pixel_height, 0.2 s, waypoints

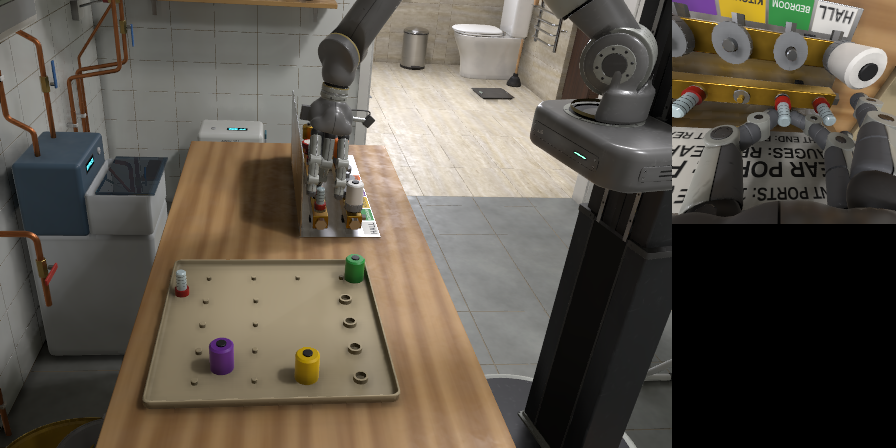R -6 569 1298, -14 99 -10, 19 -7 -98, 11, tips 0 -18 175, 30 95 176, 0 16 177, -30 95 176. Base. Camera 677, 3 47 88, 100 -6 0

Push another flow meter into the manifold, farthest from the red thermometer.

R317173108500500500489t500524489i500500500m500464480r500500500 B500500500
